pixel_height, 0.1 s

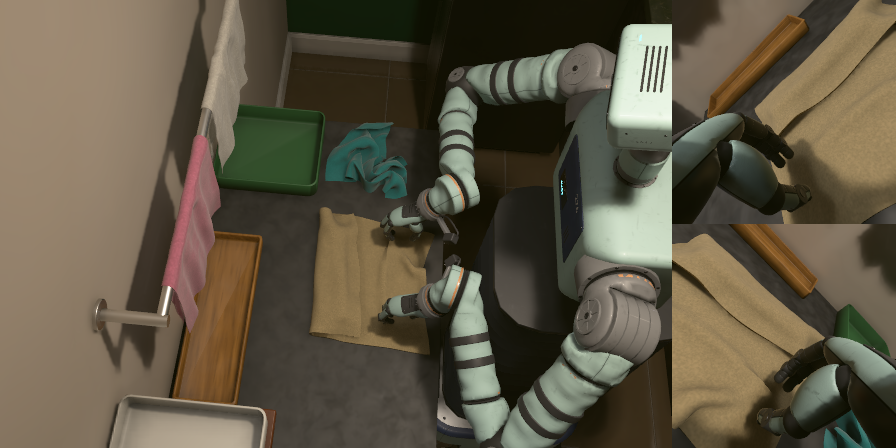R 162 1416 713, 5 100 -5, -98 6 16, 30, tips 13 18 104, 18 61 105, 3 61 105. L 153 1416 534, 6 100 4, 100 -6 3, 30, tips 13 -18 104, 18 -61 105, 3 -61 105. Base. Camera 1471, 1 89 46, 100 -2 0

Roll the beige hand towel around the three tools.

R412239048502504500501t500500500i500500500m500500500 L411318049499498501500t500500500m500500500 B500500500
